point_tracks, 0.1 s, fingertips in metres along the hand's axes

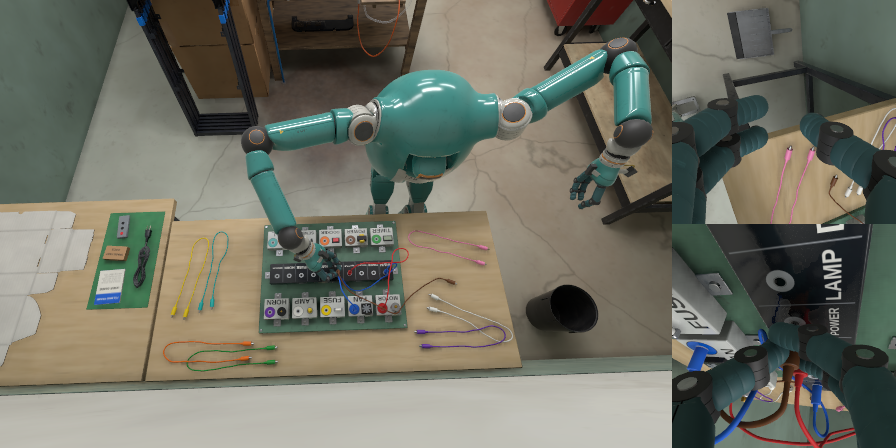R -5 164 1081, 55 53 64, 17 -83 54, 0, tips 0 -5 143, 12 -1 144, -12 15 148. L 755 -74 984, 1 66 75, -13 74 -66, 21, tips 0 19 146, 12 -18 147, -12 -18 147. Base. Camera 1951, -1 -38 -93
0: (312.6, 254.9, 1.004)
1: (333.1, 274.1, 1.076)
2: (334.1, 268.8, 1.087)
3 thumb: (0.000, -0.005, 0.143)
4 index: (0.012, -0.001, 0.144)
5 middle: (-0.012, 0.015, 0.148)
10: (603.7, 168.5, 0.894)
11: (581.9, 203.8, 0.970)
12: (577.0, 194.7, 0.997)
13 thumb: (0.000, 0.019, 0.146)
14 index: (0.012, -0.018, 0.147)
15 middle: (-0.012, -0.018, 0.147)
base: (0.000, 0.000, 0.000)

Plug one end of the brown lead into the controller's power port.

0: (312.5, 254.3, 0.998)
1: (333.0, 273.7, 1.070)
2: (334.1, 268.3, 1.080)
3 thumb: (0.000, 0.012, 0.133)
4 index: (0.012, -0.012, 0.138)
5 middle: (-0.012, -0.006, 0.139)
10: (603.8, 168.6, 0.894)
11: (582.0, 203.9, 0.970)
12: (577.0, 194.8, 0.997)
14 index: (0.012, -0.019, 0.147)
